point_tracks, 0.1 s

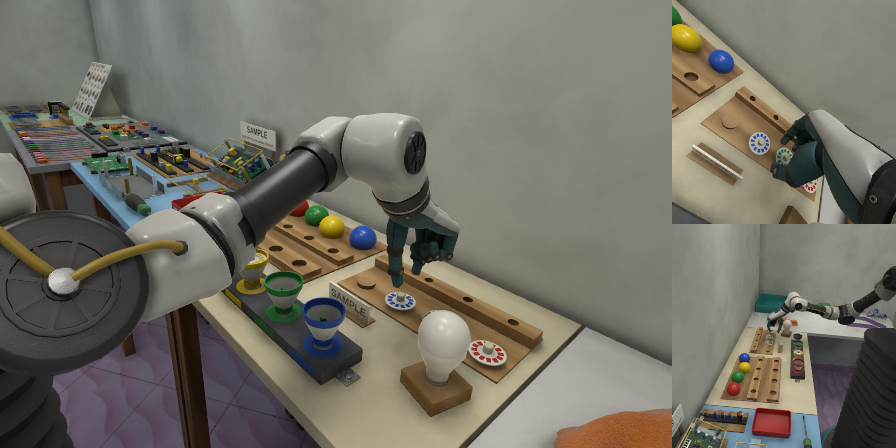R 104 70 587, -5 92 40, 69 -25 68, 18, tips 15 23 124, 15 70 125, 7 44 74, -10 40 66, -22 39 59. Base. Camera 372, 4 -92 -39
0: (418.1, 192.7, 0.539)
1: (399.2, 275.6, 0.574)
2: (414.3, 266.7, 0.600)
3: (0.015, 0.023, 0.124)
4: (0.015, 0.070, 0.125)
5: (0.007, 0.044, 0.074)
6: (-0.010, 0.040, 0.066)
7: (-0.022, 0.039, 0.059)
base: (0.000, 0.000, 0.000)

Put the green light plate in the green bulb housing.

0: (445.7, 199.9, 0.536)
1: (424.1, 282.4, 0.571)
2: (441.2, 274.6, 0.594)
3: (0.015, 0.024, 0.124)
5: (0.007, 0.044, 0.075)
